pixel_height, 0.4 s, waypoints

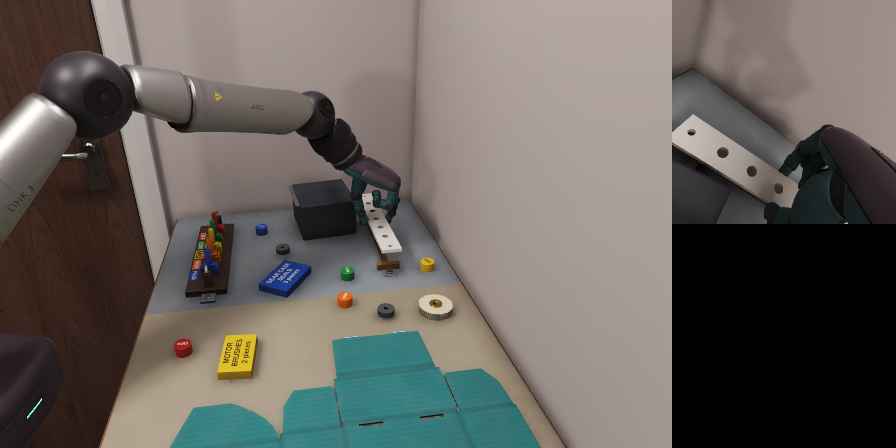R 64 424 861, 0 100 0, 99 0 14, 17, tips 15 24 124, 16 68 125, 6 44 67, -10 40 59, -21 39 53. Base. Camera 483, -1 45 89, 100 3 0

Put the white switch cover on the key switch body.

R349164167500500500485t501514497i502487496m500500496r500501498l500501498 B500500500
